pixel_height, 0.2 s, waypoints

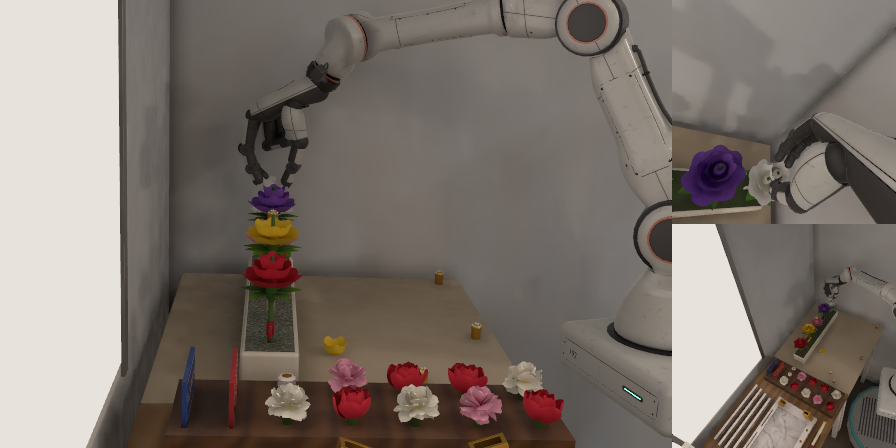R -101 329 1676, -1 100 1, -93 -1 37, 32, tips 21 39 177, 34 92 178, 9 93 178, -14 58 87, -31 57 79. Base. Camera 553, 1 24 97, 100 -5 0

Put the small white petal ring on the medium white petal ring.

R273177217500500503485t501505499i500497499m500497499r500500500l501499501 B500500500
